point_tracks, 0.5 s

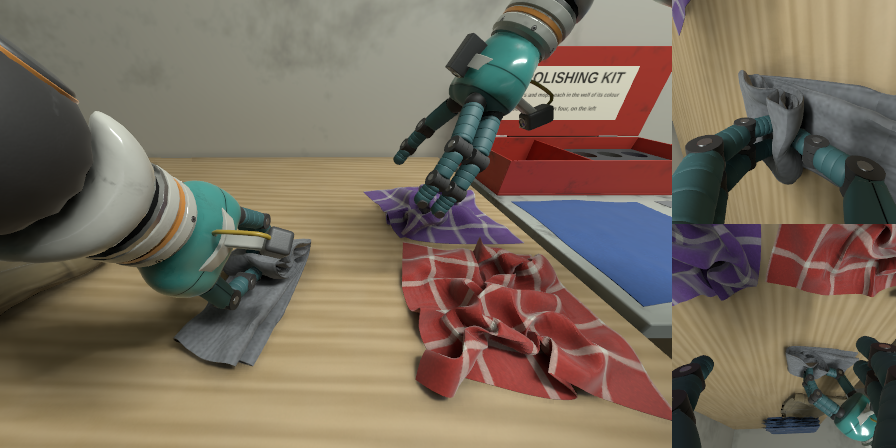R 99 -64 300, -50 73 47, 1 54 -84, 125, tips 0 -72 145, 12 70 147, -12 70 146. L -99 47 294, 12 33 94, -17 94 -31, 10, tips 0 13 145, 12 -14 147, -12 -14 147. Base. Head 0 33. Camera 1055, 0 -84 -54
0: (492.5, 74.2, 0.244)
1: (400.8, 154.3, 0.361)
2: (435.6, 198.6, 0.239)
3: (0.000, -0.072, 0.145)
4: (0.012, 0.070, 0.147)
5: (-0.012, 0.070, 0.146)
10: (185.5, 233.3, 0.182)
11: (251.1, 273.7, 0.289)
12: (257.6, 249.6, 0.299)
13: (0.000, 0.013, 0.145)
14: (0.012, -0.014, 0.147)
15: (-0.012, -0.014, 0.147)
base: (0.000, 0.000, 0.000)
head: (0.000, 0.576)

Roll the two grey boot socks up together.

0: (492.5, 74.3, 0.244)
1: (400.8, 154.3, 0.361)
2: (435.7, 198.8, 0.239)
5: (-0.012, 0.071, 0.146)
10: (196.1, 207.5, 0.189)
11: (241.2, 293.4, 0.272)
12: (260.5, 246.7, 0.305)
13: (0.000, 0.030, 0.146)
14: (0.012, -0.028, 0.147)
15: (-0.012, -0.028, 0.147)
